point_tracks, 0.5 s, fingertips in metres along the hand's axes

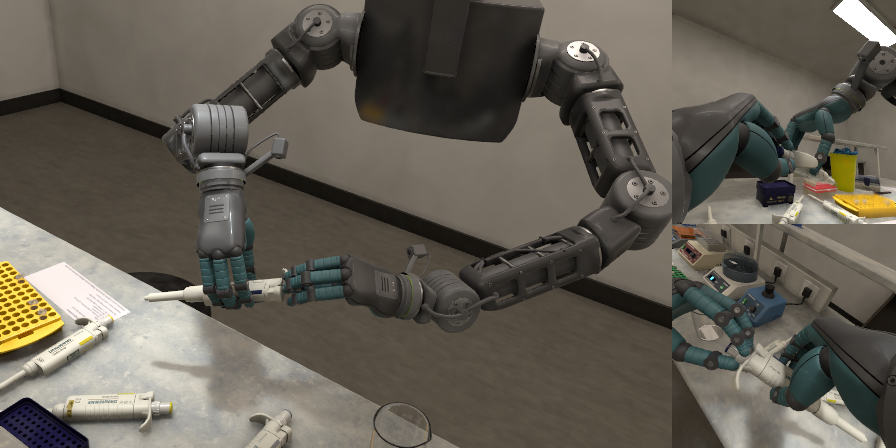R -122 90 823, 18 87 45, -8 47 -88, 28, tips 15 27 124, 22 70 125, 4 69 125, -13 69 122. L -55 80 817, -97 14 21, 24 41 88, 10, tips 14 -33 124, 21 -57 126, 4 -59 125, -12 -52 122. Base. Camera 650, 9 -87 -48
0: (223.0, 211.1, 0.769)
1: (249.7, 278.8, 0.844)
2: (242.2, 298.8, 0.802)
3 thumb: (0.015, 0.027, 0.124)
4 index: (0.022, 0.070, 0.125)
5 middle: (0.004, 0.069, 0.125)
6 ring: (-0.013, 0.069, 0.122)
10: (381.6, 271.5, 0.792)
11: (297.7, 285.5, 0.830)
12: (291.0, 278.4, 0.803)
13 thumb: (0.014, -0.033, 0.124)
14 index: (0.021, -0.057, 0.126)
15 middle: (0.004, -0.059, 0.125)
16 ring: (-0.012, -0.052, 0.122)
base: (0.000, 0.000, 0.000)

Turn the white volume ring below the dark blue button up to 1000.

0: (222.8, 210.4, 0.769)
1: (248.3, 281.2, 0.838)
2: (243.2, 295.0, 0.809)
3 thumb: (0.015, 0.058, 0.112)
4 index: (0.021, 0.051, 0.119)
5 middle: (0.004, 0.060, 0.122)
6 ring: (-0.012, 0.062, 0.120)
10: (379.7, 269.6, 0.794)
11: (295.0, 280.4, 0.828)
12: (290.7, 280.4, 0.809)
13 thumb: (0.018, -0.050, 0.118)
14 index: (0.020, -0.046, 0.122)
15 middle: (0.005, -0.054, 0.123)
